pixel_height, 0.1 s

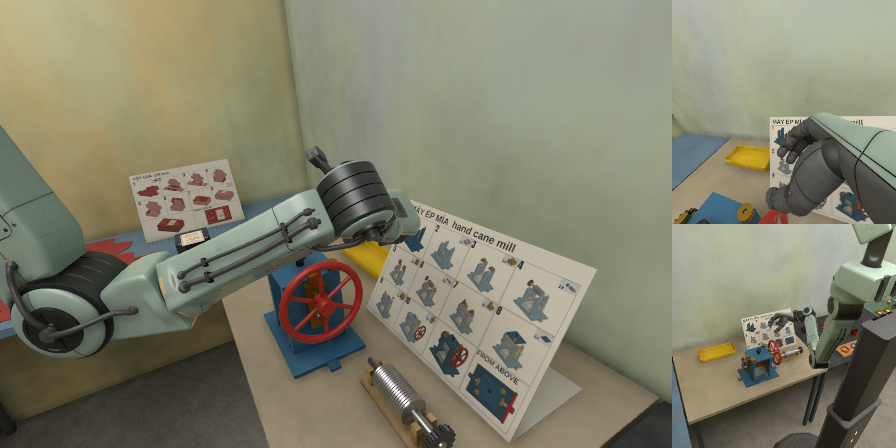R 29 261 577, -35 68 65, 87 -3 49, 49, tips 20 21 149, 31 89 150, 8 90 150, -13 48 80. Base. Camera 553, -4 38 92, 99 10 0

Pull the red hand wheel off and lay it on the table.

R361253257516501509497t499500500i500500499m500499500r500500500 B500500500
